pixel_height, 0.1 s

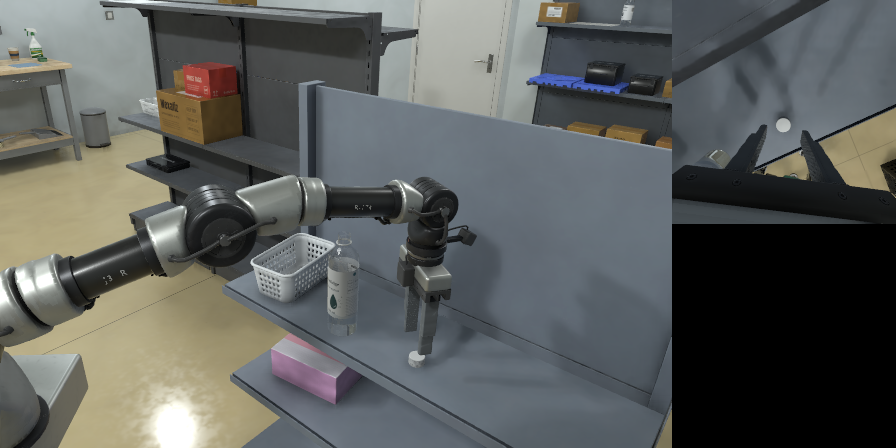R 162 609 816, 0 100 0, 24 0 -97, 60. Camera 674, 1 42 91, 100 -1 0

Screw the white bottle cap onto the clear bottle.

R418336062500501500500
